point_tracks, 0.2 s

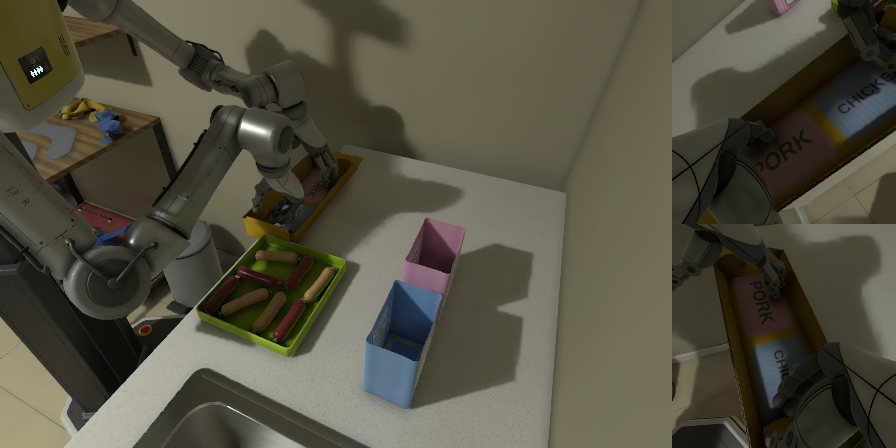R -156 -32 896, -58 58 58, 78 18 59, 24, tips 15 30 134, 25 71 135, 6 71 135, -12 65 130. L -93 -141 1062, -29 62 73, -86 -51 10, 104, tips 6 29 124, 25 -130 123, 6 -144 120, -11 -131 120. Base. Camera 607, -1 -77 -64
0: (292.7, 173.8, 0.827)
1: (256.1, 206.7, 0.883)
2: (273.7, 210.8, 0.909)
3: (0.015, 0.030, 0.134)
4: (0.025, 0.071, 0.135)
5: (0.006, 0.071, 0.135)
6: (-0.012, 0.065, 0.130)
10: (310.6, 134.0, 0.975)
11: (279.9, 158.1, 1.068)
12: (319.6, 181.3, 1.056)
13: (0.006, 0.029, 0.124)
14: (0.025, -0.130, 0.123)
15: (0.006, -0.144, 0.120)
16: (-0.011, -0.131, 0.120)
base: (0.000, 0.000, 0.000)

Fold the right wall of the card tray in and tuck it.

0: (292.1, 174.2, 0.827)
1: (255.5, 207.1, 0.883)
2: (273.1, 211.2, 0.909)
5: (0.006, 0.070, 0.135)
6: (-0.012, 0.064, 0.130)
10: (311.4, 134.9, 0.975)
11: (279.7, 157.9, 1.067)
12: (319.0, 182.0, 1.057)
15: (0.006, -0.135, 0.123)
